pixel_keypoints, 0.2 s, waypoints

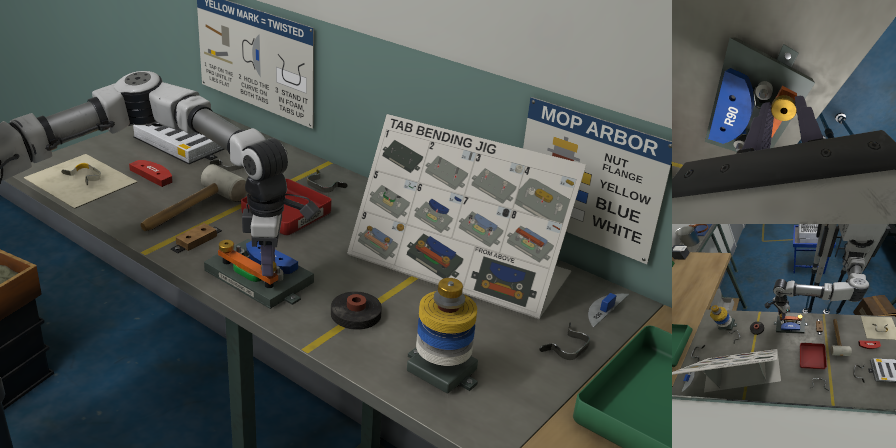R -129 76 1701, -1 86 52, -3 52 -86, 29. Base. Camera 1816, 2 -86 -52

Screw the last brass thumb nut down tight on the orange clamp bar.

R430477500436550498428567502
